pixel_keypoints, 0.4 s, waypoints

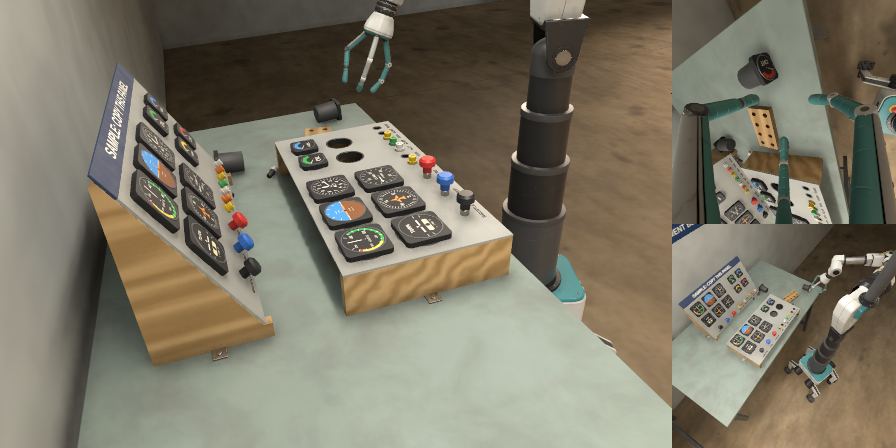R 68 -404 1540, -32 87 37, 81 45 -38, 85, tips 0 -49 199, 42 25 200, -42 24 200. Base. Camera 1392, -8 -85 -53

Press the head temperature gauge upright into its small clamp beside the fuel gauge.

R534237532498277505530306541t500500500i500500500m500500499 B500500500
